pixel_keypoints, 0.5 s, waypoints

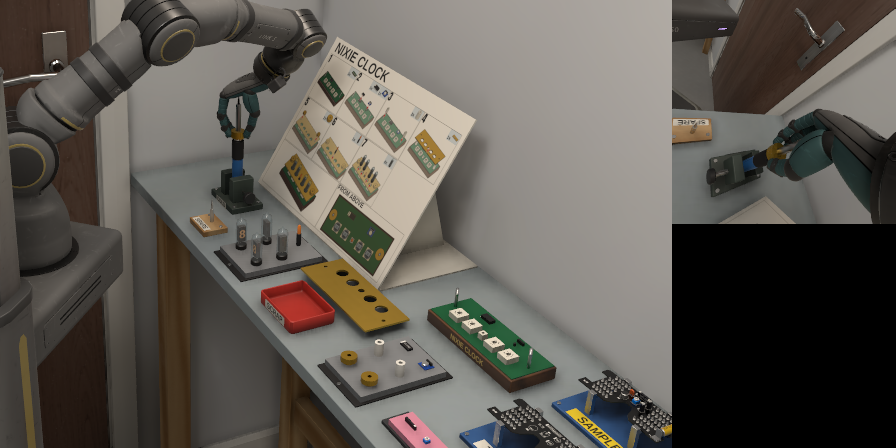R -168 -160 1858, -6 88 47, -93 -21 29, 15, tips 12 24 104, 21 53 106, 5 51 105. Camera 1659, 6 -89 -46

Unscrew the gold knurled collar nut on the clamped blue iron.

R404262500408361504397361495t502511497i498492497m500493497
